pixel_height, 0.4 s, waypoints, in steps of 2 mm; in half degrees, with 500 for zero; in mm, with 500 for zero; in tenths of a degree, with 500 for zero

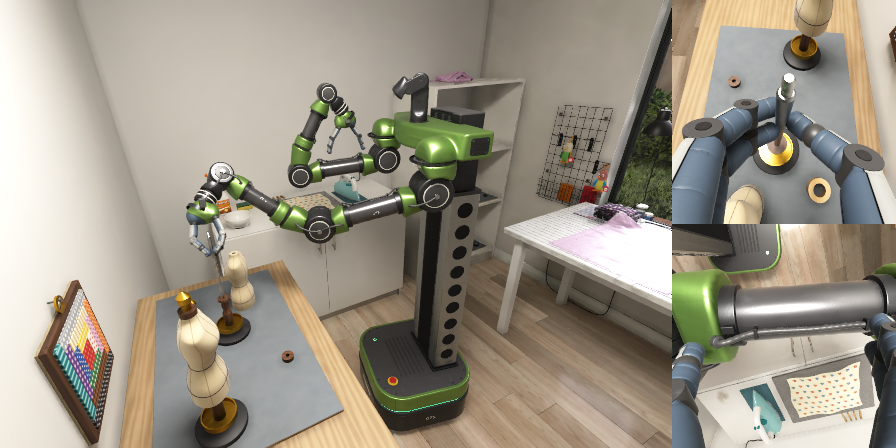R 28 316 1404, 0 100 0, -98 0 -21, 126, tips 0 -75 146, 12 74 147, -12 74 147. L -372 447 799, 28 70 -65, -92 0 -39, 3, tips 0 10 146, 12 -11 147, -12 -10 147. Base. Camera 1599, -2 43 90, 100 5 0

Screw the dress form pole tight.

R345147641500500500500 L210249576500511501497t500467478i500526485m500524486 B500499500
